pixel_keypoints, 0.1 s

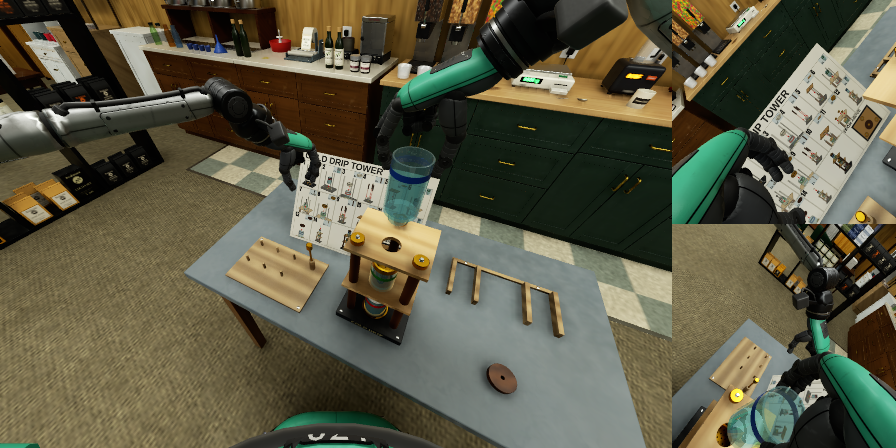R 106 -86 338, 1 69 72, -90 -30 30, 51, tips 15 13 124, 24 78 126, 6 78 125, -10 42 56, -22 42 51. L -79 -100 553, 0 69 72, -72 50 -48, 36, tips 15 -21 124, 24 -73 125, 6 -72 126, -10 -40 66, -22 -39 59. Base. Head 0 43. Camera 1388, 0 -70 -72

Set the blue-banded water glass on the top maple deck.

R587323623585452603549438584t501523496i499490499m500488497r499500500l501499501 L458358499t500500500i500499500m500500500r500500500l500500500 B500500500 E499499
